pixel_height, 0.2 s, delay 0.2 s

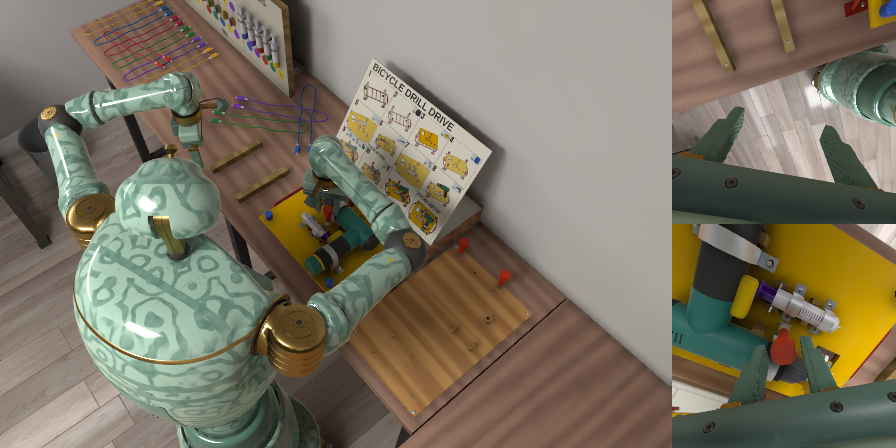R -24 1202 866, 0 100 0, -98 0 21, 34. L -355 1123 991, 1 100 0, 13 0 -99, 81. Base. Camera 1349, 0 83 56, 100 0 0

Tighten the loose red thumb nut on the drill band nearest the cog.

R327207147500500500485 L198150226 B500500500
